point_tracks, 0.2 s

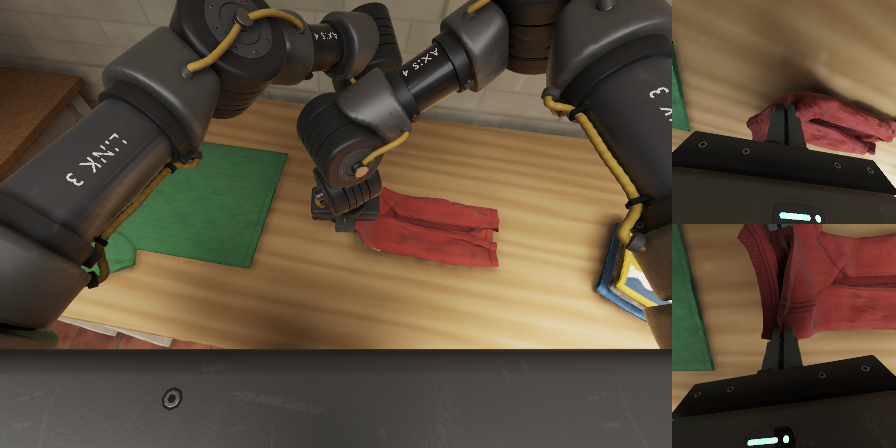R 16 -12 628, 1 22 98, 100 2 -1, 4. L 41 -126 697, 3 63 78, 100 1 -4, 2. Base. Head 0 60. Camera 644, 0 -50 -87
0: (344.6, 199.3, 0.511)
1: (337.2, 216.9, 0.628)
2: (349.1, 217.1, 0.628)
10: (354.5, 117.7, 0.603)
11: (358.6, 165.9, 0.696)
12: (348.4, 166.0, 0.697)
base: (0.000, 0.000, 0.000)
head: (0.000, 1.052)

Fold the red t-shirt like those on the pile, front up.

0: (353.3, 194.5, 0.498)
1: (344.0, 213.5, 0.615)
2: (356.1, 213.4, 0.615)
10: (359.5, 111.4, 0.589)
11: (363.4, 161.3, 0.682)
12: (352.6, 161.6, 0.683)
head: (-0.003, 1.051)
